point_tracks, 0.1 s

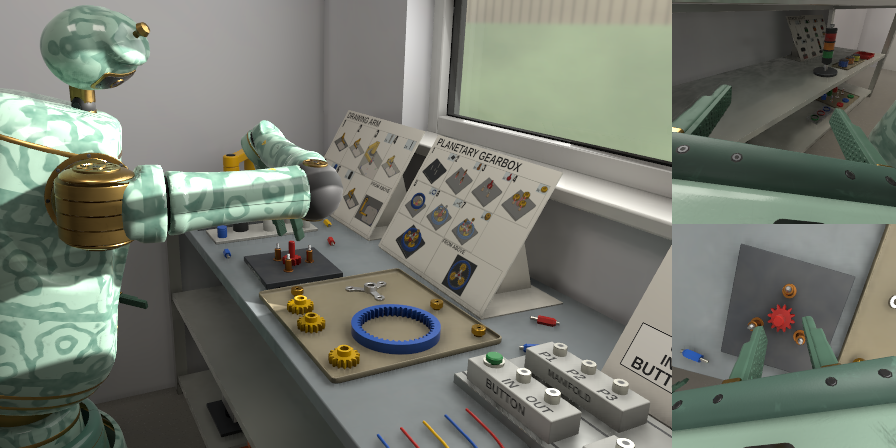R -97 16 1340, 20 82 54, 78 20 -59, 41. L -487 224 1480, 95 17 -28, -33 51 -80, 110. Base. Camera 1276, 1 -95 -30
0: (275.0, 182.3, 1.276)
1: (278.7, 227.8, 1.358)
2: (299.9, 233.6, 1.322)
10: (84.0, 308.0, 1.513)
11: (109.9, 336.8, 1.428)
12: (142.6, 301.9, 1.532)
base: (0.000, 0.000, 0.000)

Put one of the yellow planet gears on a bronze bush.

0: (275.8, 179.3, 1.233)
1: (279.5, 226.7, 1.315)
2: (301.4, 232.6, 1.279)
